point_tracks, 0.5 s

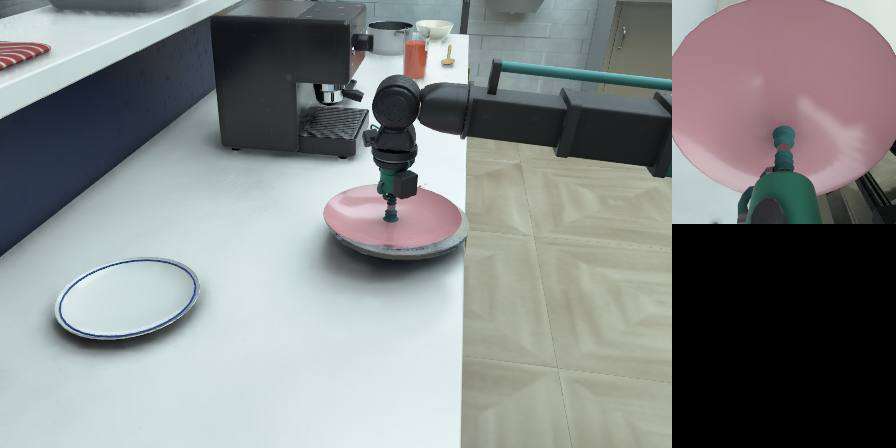R 88 -8 980, 0 88 48, 83 -27 49, 0. Camera 531, 0 -88 -48
0: (393.5, 148.0, 0.923)
1: (385.0, 219.4, 0.975)
2: (394.7, 216.2, 0.985)

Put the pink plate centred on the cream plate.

0: (401.1, 150.4, 0.996)
1: (392.7, 216.6, 1.049)
2: (401.7, 213.6, 1.059)
